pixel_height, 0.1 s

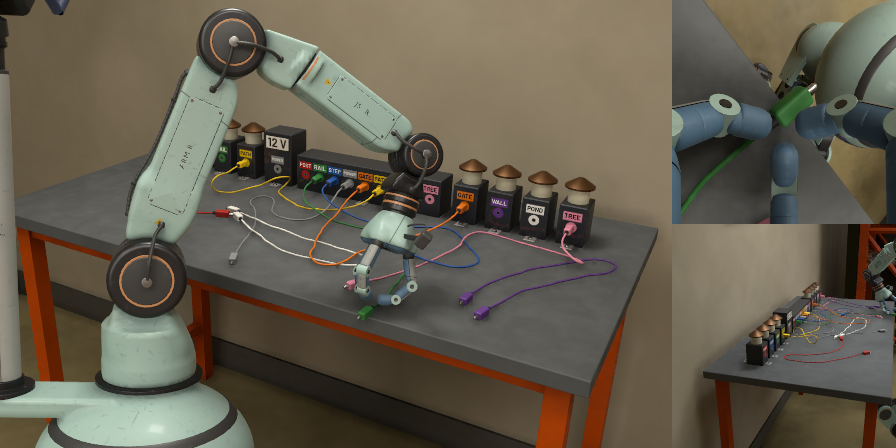R 67 561 1065, -28 85 -43, -96 -26 11, 17, tips 0 -17 132, 14 8 133, -14 8 133. Base. Camera 582, 1 37 93, 100 -2 0

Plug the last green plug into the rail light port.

R369307009500500500501t500501500i501501500m500501500 B500500500
